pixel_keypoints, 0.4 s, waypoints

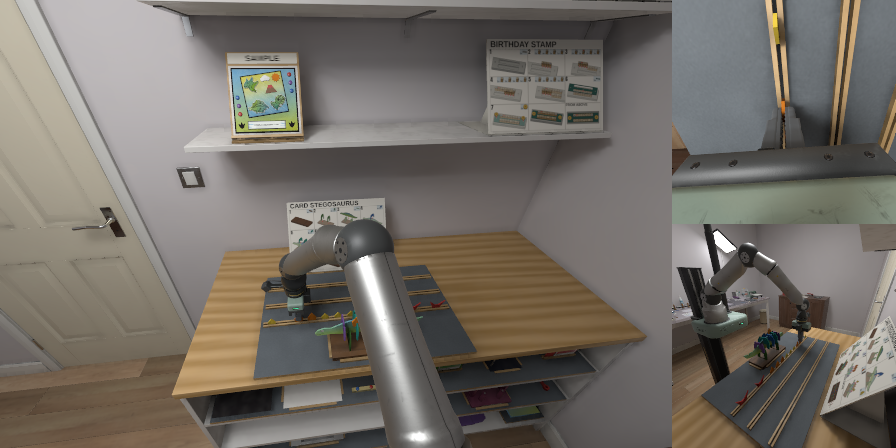R -126 308 869, 0 84 55, -12 -54 83, 3. Base. Camera 1603, 0 -84 -55

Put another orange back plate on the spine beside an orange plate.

R464576444466619453466614444 B500500500
